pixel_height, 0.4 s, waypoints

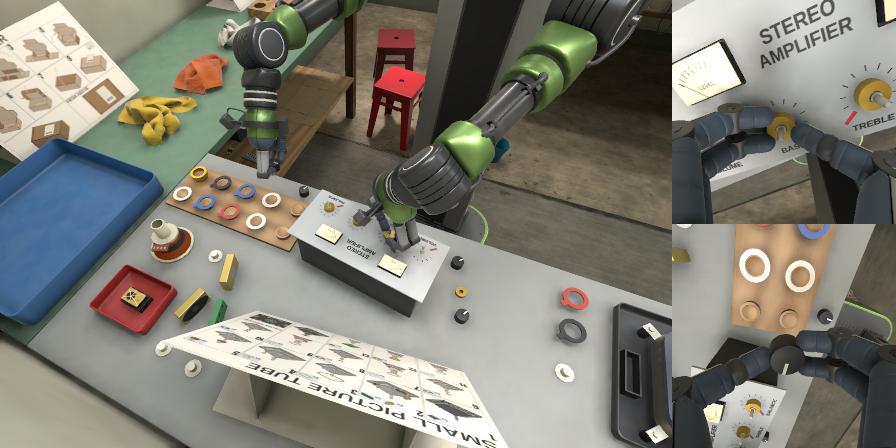R -151 538 534, 0 100 0, 13 0 99, 17, tips 0 -17 129, 12 17 130, -12 17 130. L 83 585 390, 0 100 -1, -51 1 86, 12, tips 0 14 129, 12 -16 131, -12 -14 130. Base. Camera 703, -3 81 58, 100 4 0

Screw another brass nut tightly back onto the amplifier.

R273168166500500500485t500509496i500488492m500489493 L388234118500619499488t500491495i500507497m500506496 B500500500
